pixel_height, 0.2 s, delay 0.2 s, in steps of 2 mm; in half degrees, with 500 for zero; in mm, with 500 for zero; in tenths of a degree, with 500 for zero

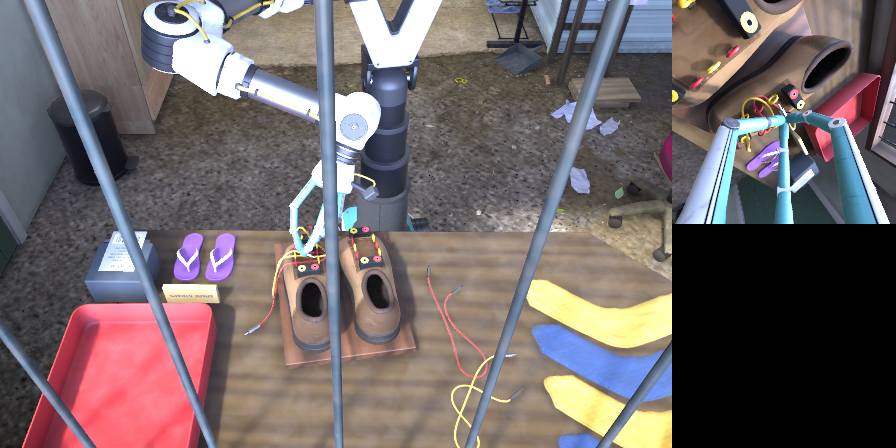R -82 896 793, -38 85 -35, -75 -51 -42, 1, tips 0 -5 199, 8 5 199, -6 3 199. Base. Camera 1835, -1 72 69, 100 2 0

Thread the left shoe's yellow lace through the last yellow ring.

R306251464500499494499t500505498i493495498m506497498 B500500500
